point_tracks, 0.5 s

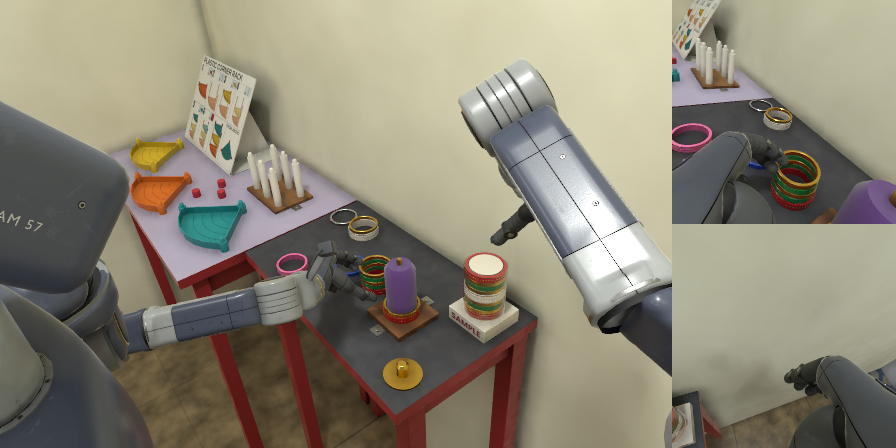R 259 27 628, -4 59 81, 98 17 -8, 96, tips 15 -12 123, 21 106 124, 4 106 125, -13 107 122, -28 104 102. L 51 107 995, 80 31 52, 28 57 -77, 79, tips 15 0 124, 24 -94 125, 6 -94 126, -10 -41 66, -21 -39 59. Base. Camera 718, -12 -83 -55
0: (590.9, 180.3, 0.531)
1: (499.7, 236.7, 0.632)
2: (596.1, 253.4, 0.623)
3: (0.015, -0.012, 0.123)
4: (0.021, 0.106, 0.124)
5: (0.004, 0.106, 0.125)
6: (-0.013, 0.107, 0.122)
7: (-0.028, 0.104, 0.102)
10: (310.3, 261.6, 0.933)
11: (369.7, 296.0, 0.957)
12: (353.5, 262.4, 1.033)
13: (0.015, 0.000, 0.124)
14: (0.024, -0.094, 0.125)
15: (0.006, -0.094, 0.126)
16: (-0.010, -0.041, 0.066)
17: (-0.021, -0.039, 0.059)
base: (0.000, 0.000, 0.000)

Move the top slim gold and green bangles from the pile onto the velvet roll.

0: (590.7, 179.8, 0.532)
1: (499.5, 236.3, 0.633)
2: (595.9, 252.9, 0.624)
10: (303.6, 239.9, 0.968)
11: (362.4, 270.9, 0.993)
12: (345.8, 240.5, 1.069)
14: (0.024, -0.093, 0.125)
15: (0.006, -0.093, 0.126)
